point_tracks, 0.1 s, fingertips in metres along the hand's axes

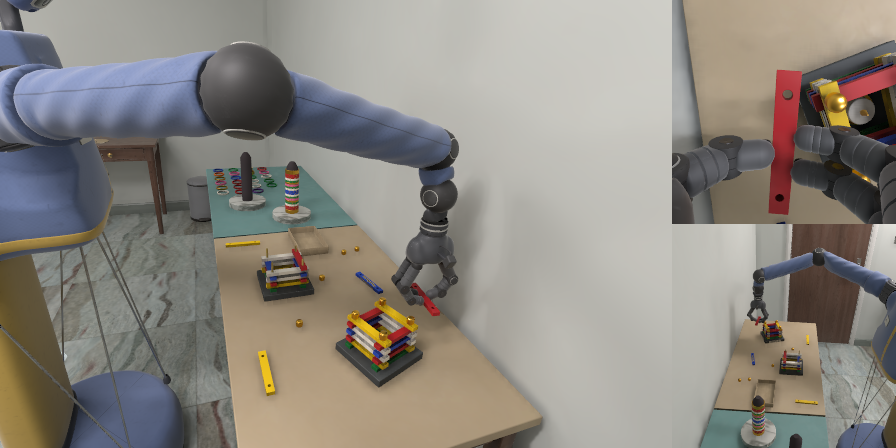R 208 180 898, -4 92 40, -97 7 -25, 14, tips 0 -19 158, 15 17 160, -15 17 160. Base. Camera 644, 5 -92 -40
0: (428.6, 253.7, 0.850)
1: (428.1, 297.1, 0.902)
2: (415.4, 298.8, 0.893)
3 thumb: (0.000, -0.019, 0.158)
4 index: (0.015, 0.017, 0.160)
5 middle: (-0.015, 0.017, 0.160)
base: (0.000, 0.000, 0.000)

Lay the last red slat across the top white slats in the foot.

0: (402.7, 246.1, 0.876)
1: (400.5, 289.1, 0.926)
2: (393.0, 290.0, 0.921)
3 thumb: (0.000, -0.015, 0.156)
4 index: (0.015, 0.014, 0.158)
5 middle: (-0.015, 0.013, 0.158)
